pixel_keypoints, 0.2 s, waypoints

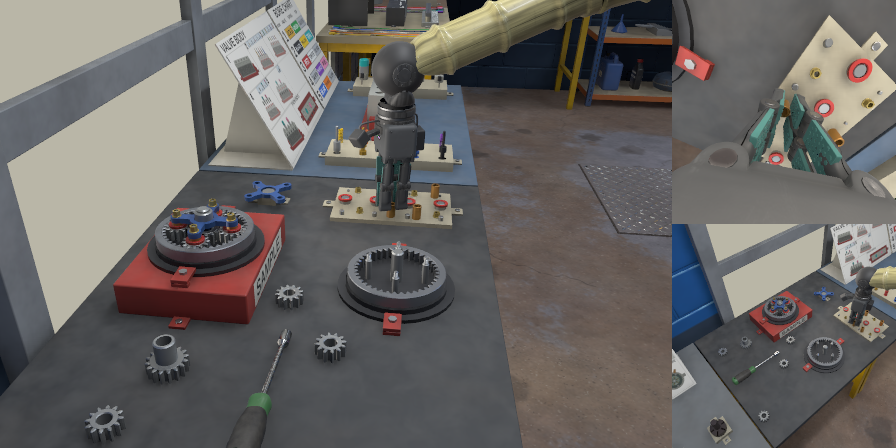R 100 -47 1069, 0 88 47, -18 -46 87, 11. Base. Camera 509, 0 -88 -47

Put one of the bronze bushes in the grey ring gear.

R560339459558444466554437457 B500500500
